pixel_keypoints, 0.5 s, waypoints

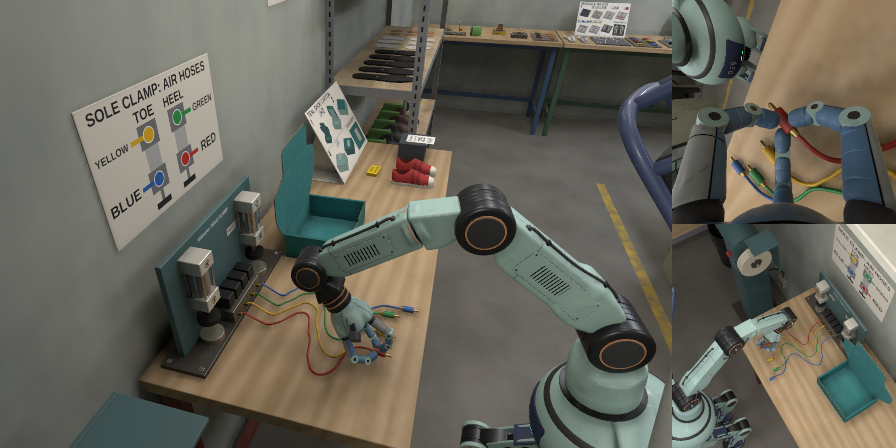R 97 284 981, 58 77 27, -74 36 56, 13, tips 0 -14 131, 14 6 132, -13 6 132. Base. Camera 810, 1 -83 -55

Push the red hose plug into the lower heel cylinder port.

R509613470542662495535667484t500503498i491497494m509497494
